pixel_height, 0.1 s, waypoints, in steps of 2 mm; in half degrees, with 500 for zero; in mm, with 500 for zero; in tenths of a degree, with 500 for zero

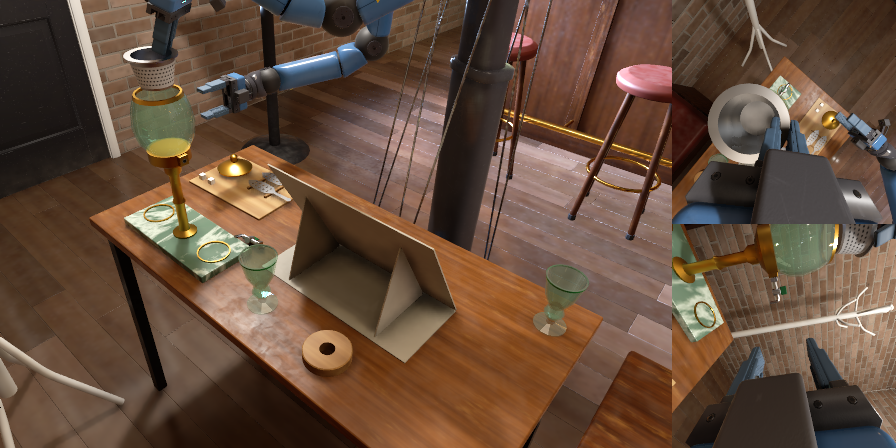R -341 556 1294, -68 1 -74, 0 -100 -1, 62. L -356 337 1075, -37 93 7, 21 0 98, 14. Base. Camera 1551, 1 59 80, 100 -2 0

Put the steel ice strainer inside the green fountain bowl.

R204102497500500500500 L163055596500500501493 B500500500
